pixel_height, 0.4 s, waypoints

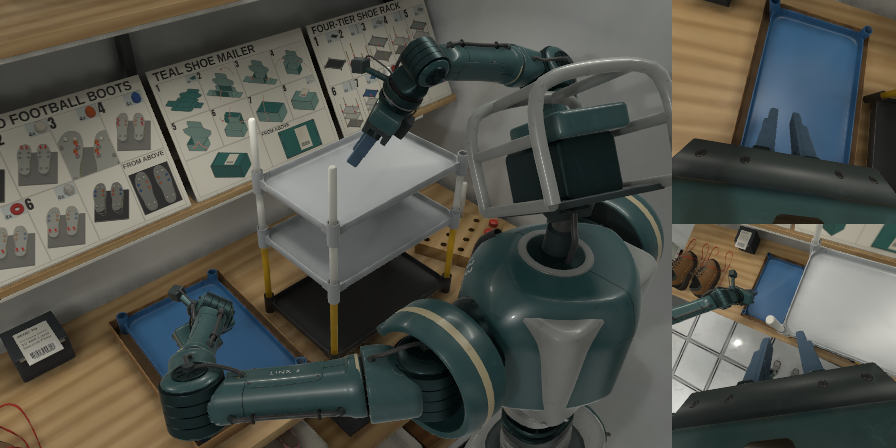R 35 558 954, -49 86 13, 26 0 96, 34. L -297 970 884, -34 84 42, 77 -1 63, 18. Base. Camera 1127, 0 60 80, 100 1 0

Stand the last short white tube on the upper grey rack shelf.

R401117575500523499500 L196341158500500500500 B500500500
